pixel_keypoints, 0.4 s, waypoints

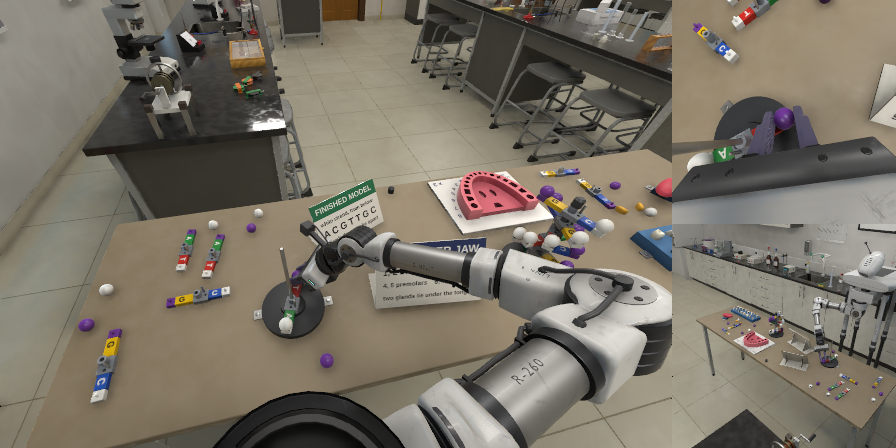R -93 126 723, -61 37 70, 39 -62 68, 27. Base. Head -13 46. Camera 652, 0 -70 -72

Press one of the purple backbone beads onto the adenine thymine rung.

R489552487457581496465564486 B500500500 E500500
